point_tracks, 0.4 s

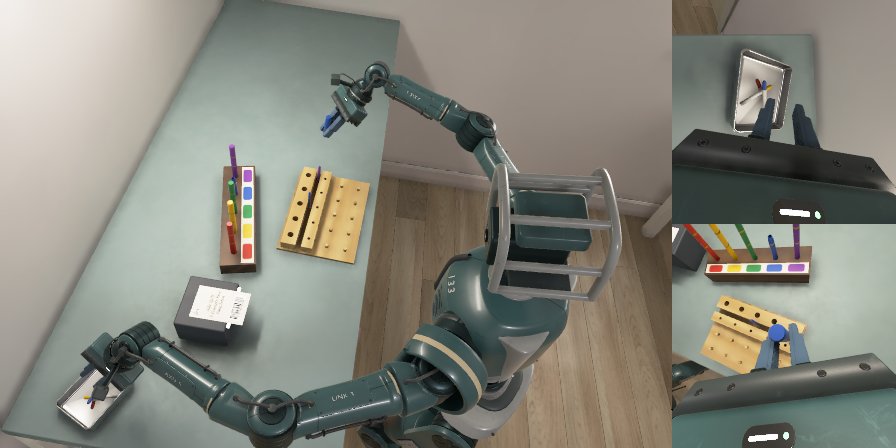R -26 -262 1466, -65 63 43, -37 -75 54, 15. L -514 324 1110, -68 49 55, -66 -73 -17, 26. Base. Camera 1219, 7 -60 -80
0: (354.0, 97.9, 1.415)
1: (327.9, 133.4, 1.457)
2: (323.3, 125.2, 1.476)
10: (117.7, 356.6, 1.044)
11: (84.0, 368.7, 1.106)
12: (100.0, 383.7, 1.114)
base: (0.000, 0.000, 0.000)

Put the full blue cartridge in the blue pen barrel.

0: (353.9, 98.2, 1.416)
1: (326.8, 132.0, 1.462)
2: (324.2, 127.3, 1.473)
10: (139.8, 313.2, 1.035)
11: (103.2, 323.5, 1.098)
12: (116.0, 341.5, 1.101)
